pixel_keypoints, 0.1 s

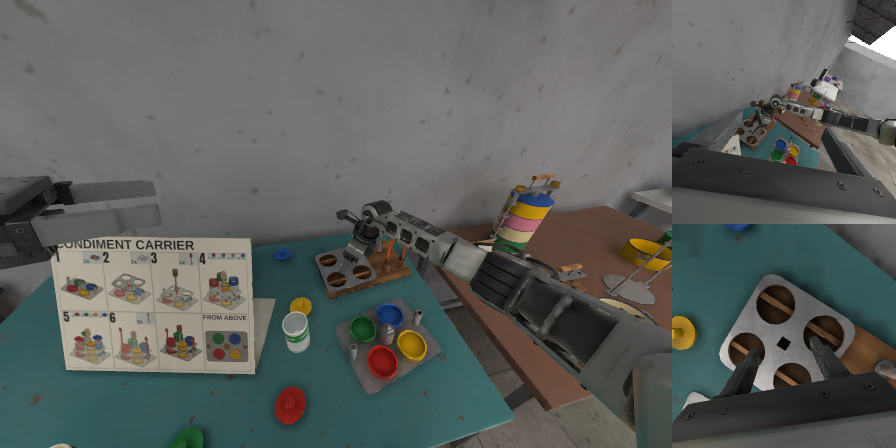R 37 114 696, -31 67 68, 43 -54 73, 70. L -216 -27 252, 78 -20 59, 62 33 -71, 110. Base. Camera 560, 0 -80 -60

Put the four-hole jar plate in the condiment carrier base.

R523524521503574519514546518 L129493499 B500500500
